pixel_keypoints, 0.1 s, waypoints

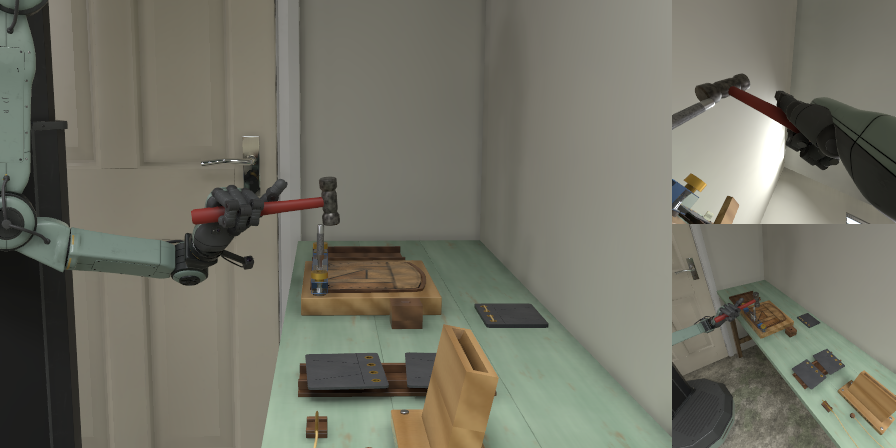R -128 -4 1438, 54 18 -82, 10 -98 -15, 0, tips 79 116 94, 30 46 77, 10 41 64, -16 46 71. Base. Camera 1210, 0 -99 -16

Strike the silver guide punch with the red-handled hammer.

R389439498418456495418438495t500499502i499499495m497508502r500503497 B500500500
